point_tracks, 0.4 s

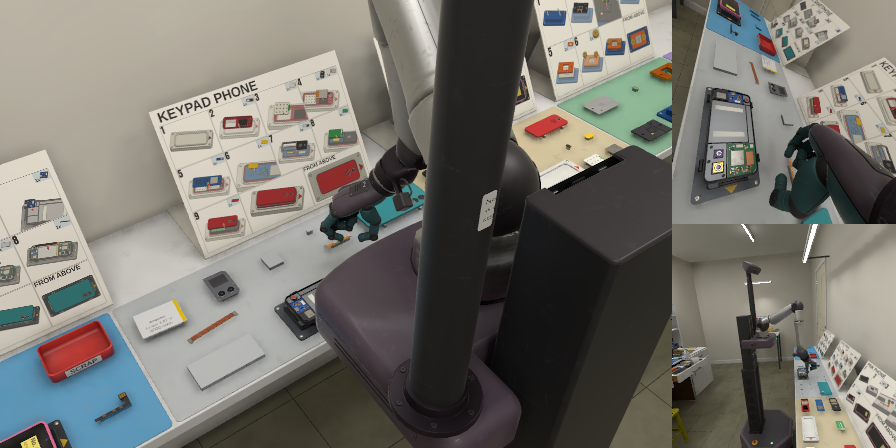R 28 32 1251, 1 75 66, -100 -2 4, 14, tips 17 27 106, 18 68 108, 6 44 74, -10 40 66, -22 39 60. Base. Camera 904, -2 -75 -66
0: (350.4, 190.5, 1.171)
1: (359.0, 240.3, 1.250)
2: (341.0, 239.8, 1.251)
3: (0.017, 0.027, 0.106)
4: (0.018, 0.068, 0.108)
5: (0.006, 0.044, 0.074)
6: (-0.010, 0.040, 0.066)
7: (-0.022, 0.039, 0.060)
base: (0.000, 0.000, 0.000)

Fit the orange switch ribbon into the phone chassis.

0: (337.4, 181.6, 1.223)
1: (345.0, 227.7, 1.307)
2: (329.6, 233.0, 1.295)
3: (0.017, 0.026, 0.106)
6: (-0.010, 0.041, 0.065)
7: (-0.021, 0.039, 0.059)
